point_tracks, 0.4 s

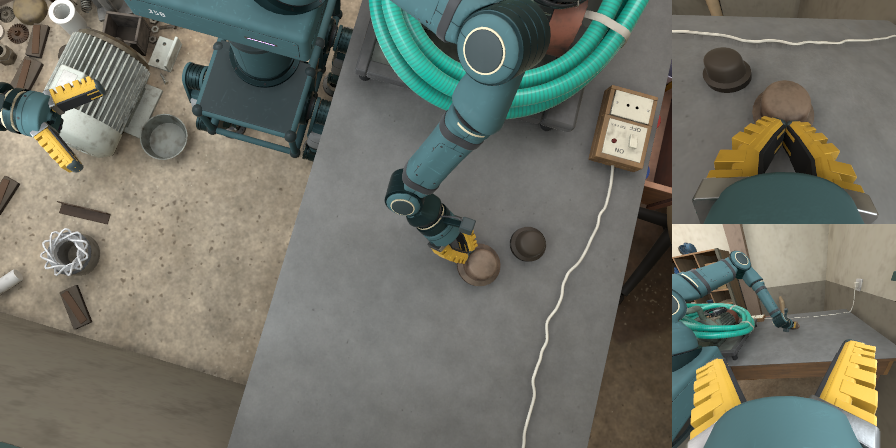R -379 -150 832, 97 22 4, -21 96 -16, 87. L 257 53 1081, 65 57 50, -61 79 -10, 0. Camera 1112, 0 -13 -99
0: (12.9, 108.6, 0.827)
1: (100.1, 94.5, 0.841)
2: (80.4, 159.1, 0.824)
10: (428.7, 215.0, 1.021)
11: (459.7, 253.4, 1.080)
12: (465.5, 245.5, 1.082)

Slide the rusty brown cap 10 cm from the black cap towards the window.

0: (12.8, 108.1, 0.827)
1: (100.1, 94.0, 0.841)
2: (80.4, 158.6, 0.823)
10: (446.5, 230.7, 1.020)
11: (478.1, 267.3, 1.078)
12: (483.6, 259.0, 1.080)
